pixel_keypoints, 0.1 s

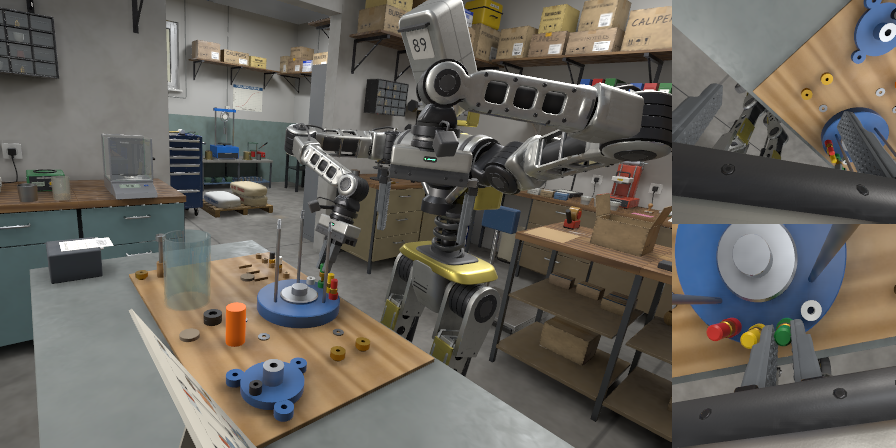R -30 105 965, -35 94 4, -61 -26 75, 14. L 130 6 593, -9 96 27, -95 -16 27, 110. Base. Camera 1301, 9 -96 -26

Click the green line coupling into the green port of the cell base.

R504498502489567507484563496 B500500500
